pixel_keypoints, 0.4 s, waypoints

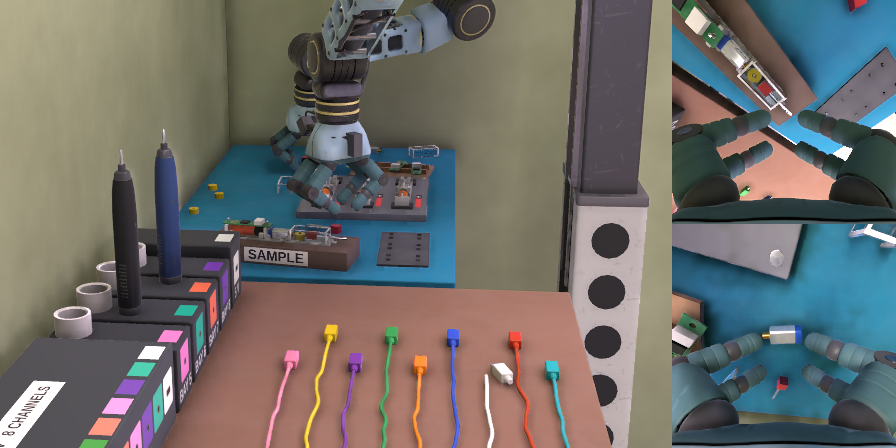R -50 -101 2072, -3 89 46, -99 5 -16, 37, tips 19 -27 111, 19 27 111, -19 26 110, -19 -26 110. L 3 -13 1557, 1 95 30, 82 -17 54, 22, tips 19 19 109, 19 -19 109, -19 -19 109, -19 19 109. Base. Camera 526, 0 -95 -30

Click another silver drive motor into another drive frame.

R473320499486409498459410500t500503499i500497498m500498499r500502499 L501359500513481499490488501t500501500i500500500m500500500r500500500
